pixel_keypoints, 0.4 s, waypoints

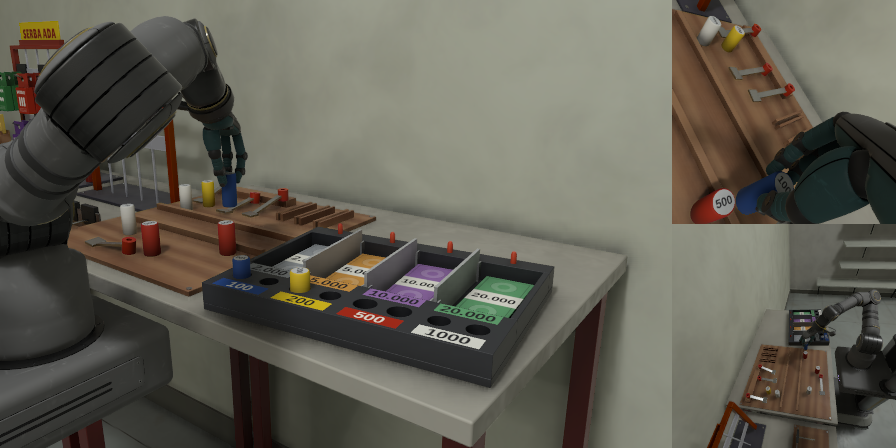R -167 -72 930, 2 95 30, 29 -29 91, 15, tips 12 28 105, 19 55 106, 2 56 107. Base. Camera 324, -1 -96 -29

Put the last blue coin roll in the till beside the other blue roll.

R421330317425474329428468320t500512496i499495499m501494498 B500500500
